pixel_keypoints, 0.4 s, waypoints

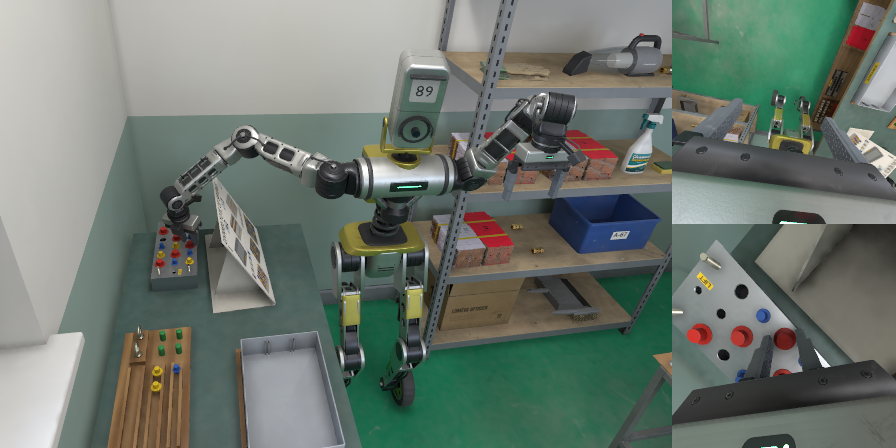R -496 53 1712, 3 63 78, 95 23 -22, 32. L 452 -71 1177, -7 83 56, -97 6 -21, 110. Base. Camera 1109, 7 -83 -56

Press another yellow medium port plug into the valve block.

R343493461342525462358528468 L707383500 B500500500
